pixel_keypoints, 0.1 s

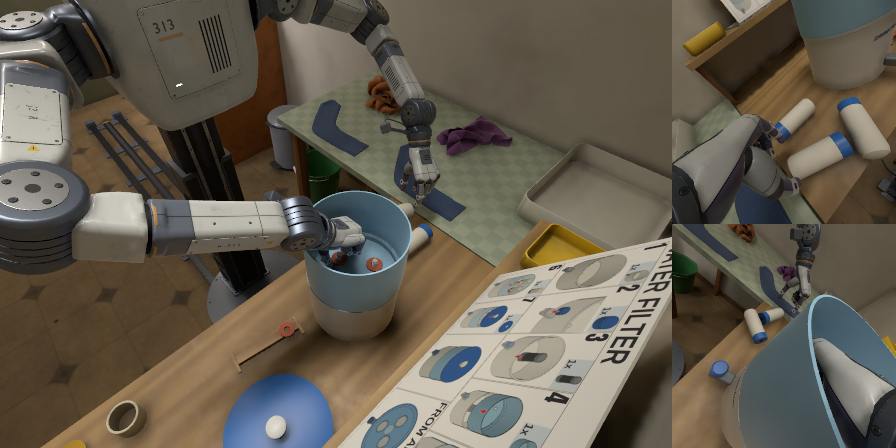R 7 66 764, 2 66 75, 73 -53 44, 43, tips 16 18 125, 24 75 125, 6 76 126, -10 42 57, -22 41 52. L 208 -80 989, -16 70 70, -35 -70 62, 39, tips 15 -10 124, 15 -84 125, 6 -43 75, -10 -40 66, -21 -39 60. Base. Camera 781, -2 -66 -75

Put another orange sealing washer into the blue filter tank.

R501471464491544466514516470t499498500i500502500m500502500r500499505l501499504 L586404500566444503578468497t500500500i500500500m500500500r500500500l501500500 B500500500
